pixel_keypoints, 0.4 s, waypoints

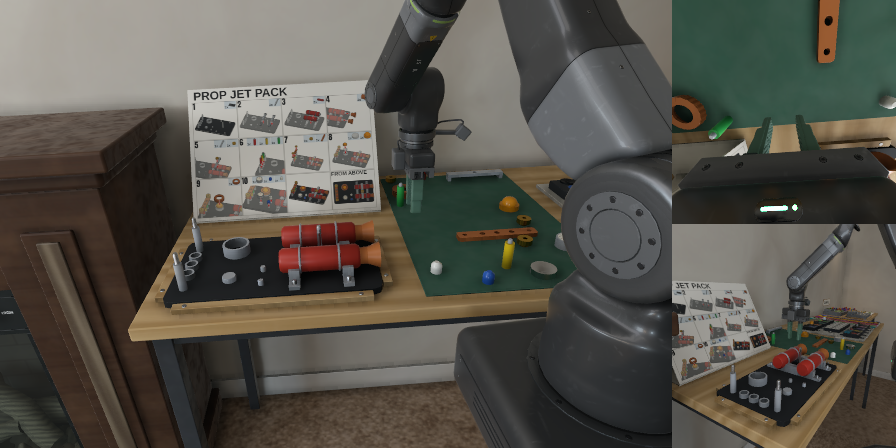R 159 -44 892, 4 89 45, 6 45 -89, 33. Camera 1229, -4 -89 -45

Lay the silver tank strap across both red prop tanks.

R616351623608422614615434620
